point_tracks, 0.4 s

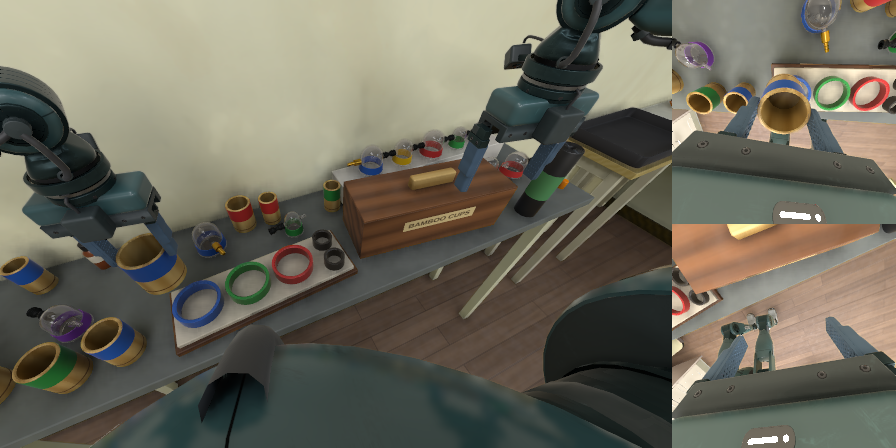R 243 -72 391, 0 68 73, 97 -18 17, 110. L -286 40 388, 0 68 74, 96 -19 18, 66. Base. Camera 491, 0 -68 -74
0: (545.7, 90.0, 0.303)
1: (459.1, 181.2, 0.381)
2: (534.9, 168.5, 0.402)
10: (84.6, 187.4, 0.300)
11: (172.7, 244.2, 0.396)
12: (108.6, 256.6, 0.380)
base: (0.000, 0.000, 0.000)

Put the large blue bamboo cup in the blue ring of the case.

0: (545.3, 90.2, 0.303)
1: (459.0, 181.3, 0.381)
2: (534.7, 168.5, 0.402)
10: (128.0, 219.1, 0.320)
11: (200.3, 266.4, 0.415)
12: (144.4, 278.3, 0.401)
